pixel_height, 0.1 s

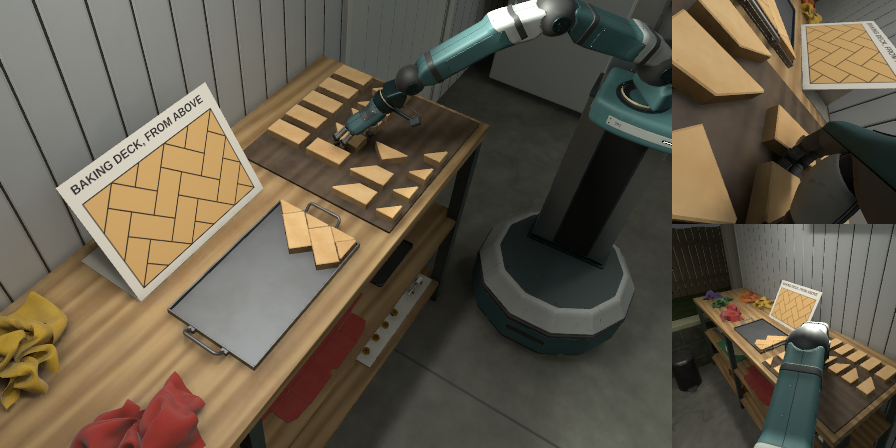R 78 1087 1232, -17 94 29, -88 -2 -47, 63, tips 15 7 125, 21 84 126, 4 86 125. Base. Camera 1114, 2 76 65, 100 -3 0

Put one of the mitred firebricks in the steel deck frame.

R352140028483523492500t501501500i501502499m500500500 B500500500
